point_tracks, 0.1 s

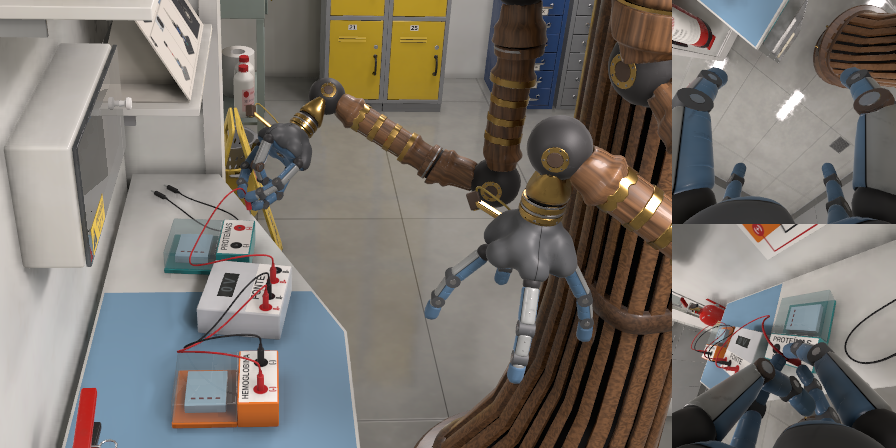R -187 -67 2021, -59 77 -24, 35 52 78, 0, tips 0 34 120, 11 0 179, 1 41 178, -9 0 178. L 248 137 1353, -13 83 54, 6 -54 84, 195, tips 0 110 179, 110 0 179, 0 -110 179, -110 0 179. Base. Camera 1127, 3 -85 -52
0: (281.6, 150.0, 2.050)
1: (245.5, 189.3, 2.013)
2: (249.5, 194.4, 2.028)
3: (0.000, 0.034, 0.120)
4: (0.011, 0.000, 0.179)
5: (0.001, 0.041, 0.178)
6: (-0.009, 0.000, 0.178)
10: (528.0, 250.6, 1.288)
11: (501.5, 275.2, 1.443)
12: (515.2, 369.0, 1.262)
13: (0.000, 0.110, 0.179)
14: (0.110, 0.000, 0.179)
15: (0.000, -0.110, 0.179)
16: (-0.110, 0.000, 0.179)
base: (0.000, 0.000, 0.000)

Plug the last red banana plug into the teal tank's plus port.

0: (273.2, 155.9, 2.035)
1: (236.5, 195.4, 1.998)
2: (240.6, 200.6, 2.014)
4: (-0.002, 0.000, 0.171)
5: (0.000, 0.040, 0.178)
6: (0.003, -0.001, 0.171)
10: (527.9, 250.7, 1.288)
11: (501.4, 275.1, 1.443)
12: (515.0, 369.1, 1.262)
